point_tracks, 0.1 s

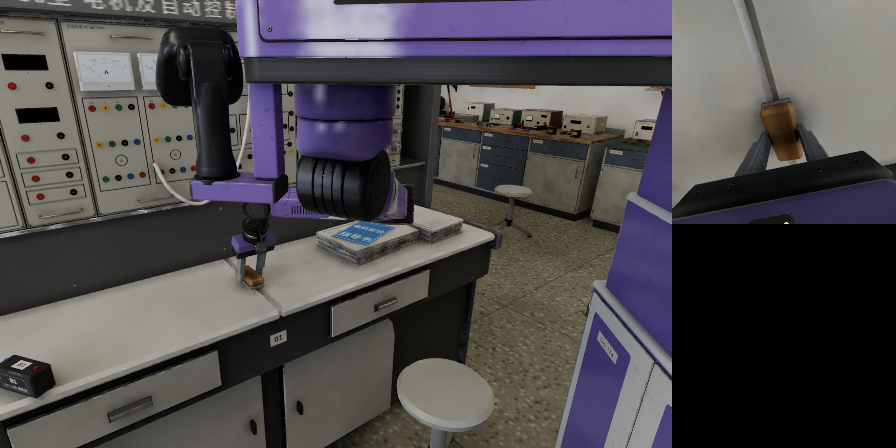R -252 146 1205, -21 78 59, -81 20 -54, 45. Camera 582, 0 -94 -35
0: (252.5, 242.2, 1.133)
1: (259.1, 270.0, 1.223)
2: (238.3, 276.0, 1.187)

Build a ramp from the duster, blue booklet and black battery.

0: (252.3, 243.1, 1.134)
1: (257.5, 271.3, 1.221)
2: (239.7, 276.4, 1.190)
